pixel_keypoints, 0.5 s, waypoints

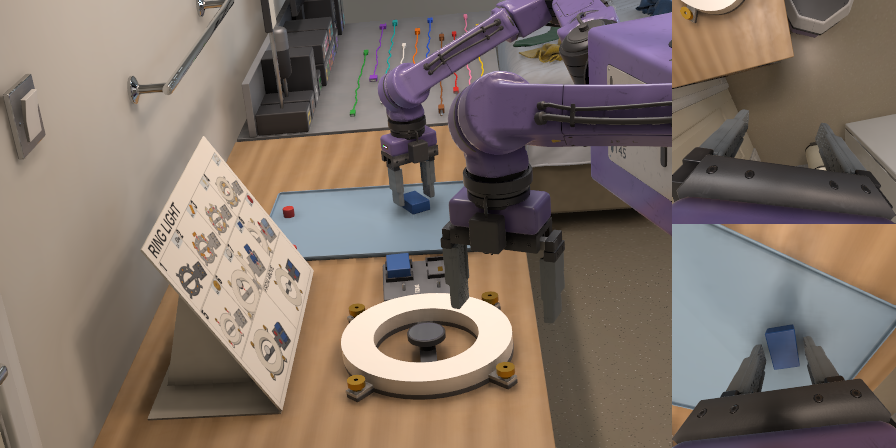R 146 -57 2107, 11 90 41, 90 -27 35, 54. L 181 81 1196, 11 90 41, 87 11 -48, 94. Base. Camera 868, -12 -90 -41

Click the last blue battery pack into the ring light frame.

R570370501565463503587453499 L661459500
